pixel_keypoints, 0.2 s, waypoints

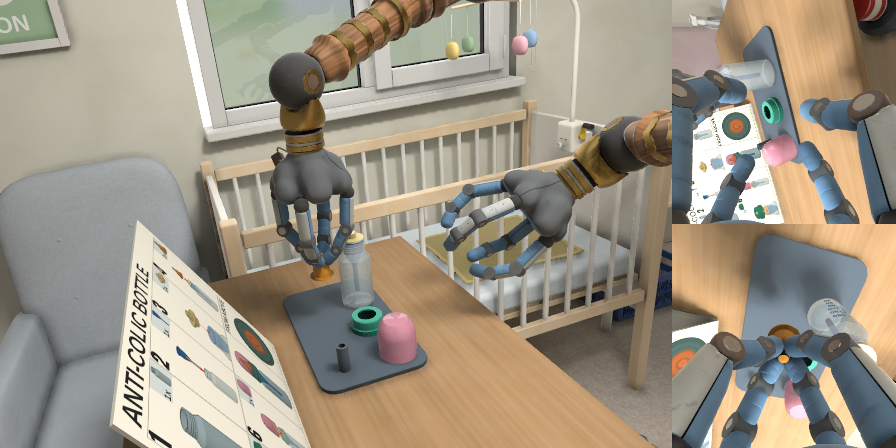R -27 51 860, 11 92 38, 97 -1 -25, 7, tips 0 -15 179, 14 0 179, 0 12 179, -13 0 179. L 222 43 860, -74 57 36, 56 23 79, 78, tips 0 35 179, 62 0 179, 0 -62 179, -35 0 179. Camera 497, -12 -92 -38

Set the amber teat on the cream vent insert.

R475396484479501484491501485t500505497i493500496m500492496r506500496 L693475500641546502619528498t500500501i500500500m500500500r500500500
